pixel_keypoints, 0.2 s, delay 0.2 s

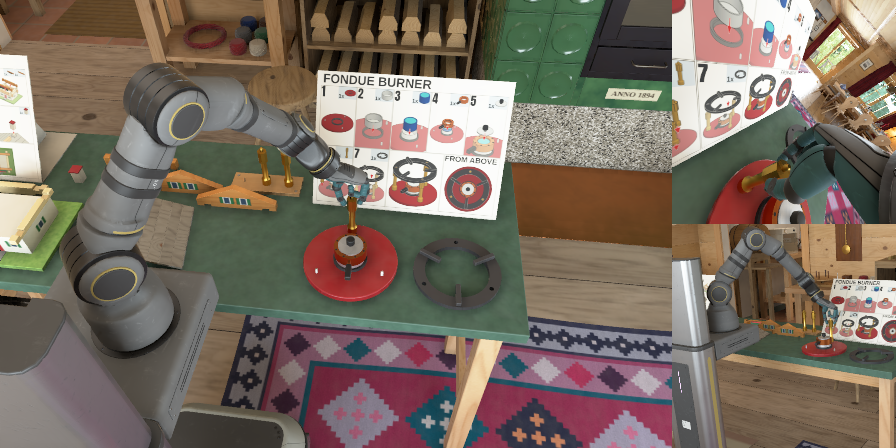R 35 -48 1160, 3 67 74, 100 -3 -2, 12, tips 12 21 104, 13 55 105, 6 37 54. Base. Camera 936, -3 -67 -74

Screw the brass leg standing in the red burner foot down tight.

R515399500511466499520463501t501508499i501495499m499500507
